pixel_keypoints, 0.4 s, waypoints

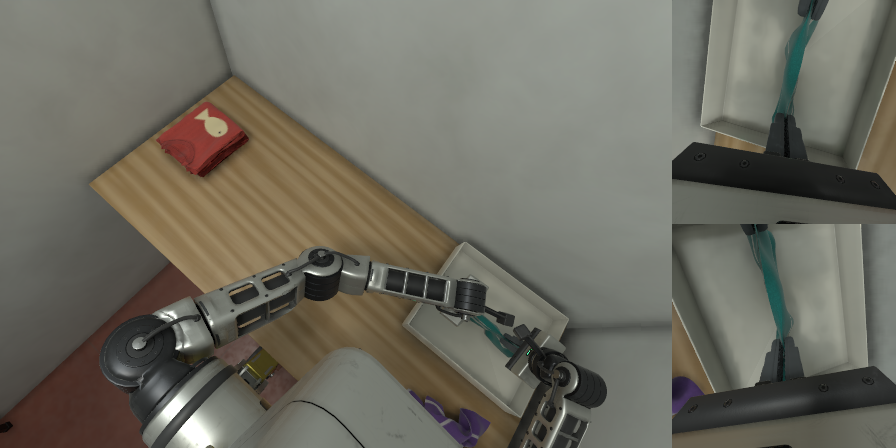R 425 289 747, -3 2 100, 63 -77 4, 5. L 317 201 769, 31 29 91, -63 77 -3, 3. Base. Camera 1653, 8 -34 -94

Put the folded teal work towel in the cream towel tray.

R692720527652701518660684524 L616630524606643518613630523 B500500500
